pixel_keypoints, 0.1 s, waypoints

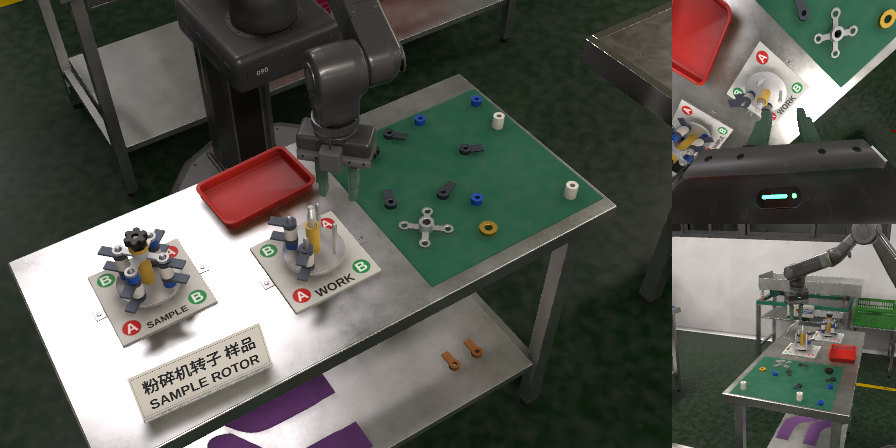R 4 -54 1295, 3 68 73, 97 15 -19, 35. Base. Camera 1802, -3 -68 -73

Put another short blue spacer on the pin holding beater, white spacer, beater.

R548344531 B500500500
